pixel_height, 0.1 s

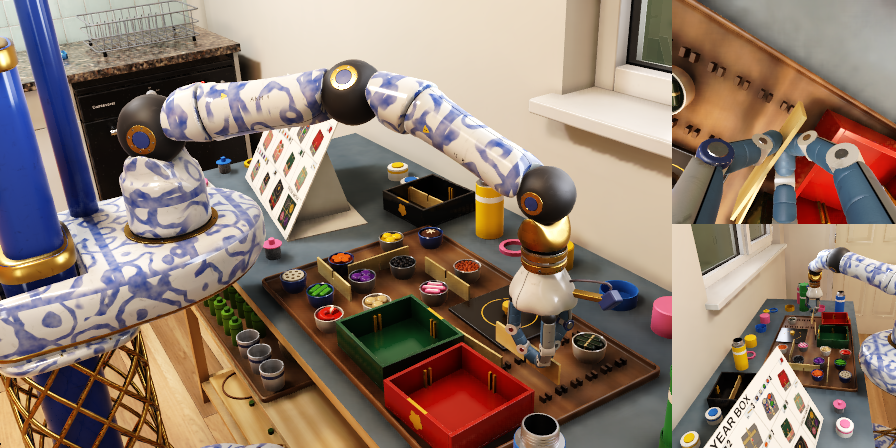R 240 646 863, 1 100 -1, -88 0 -47, 0, tips 0 -9 145, 4 4 145, -6 4 145. Base. Camera 725, -4 43 90, 100 8 0

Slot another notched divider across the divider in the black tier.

R539353083500500501534t500527481i471481470m531481471
